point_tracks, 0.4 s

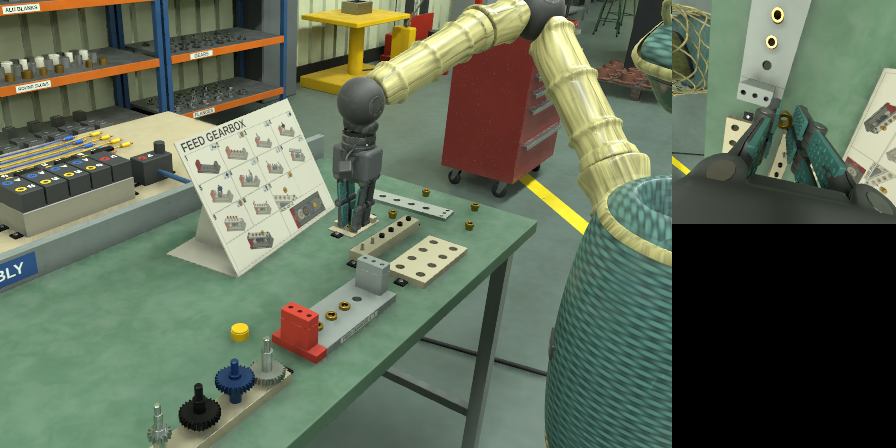R 35 -13 1289, -4 90 44, -81 -29 51, 18. Base. Camera 1527, 4 -90 -44
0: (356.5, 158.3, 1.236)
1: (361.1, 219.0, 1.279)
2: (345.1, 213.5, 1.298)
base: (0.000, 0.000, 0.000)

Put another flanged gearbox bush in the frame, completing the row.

0: (361.7, 197.5, 1.196)
1: (362.5, 257.3, 1.244)
2: (353.3, 253.8, 1.255)
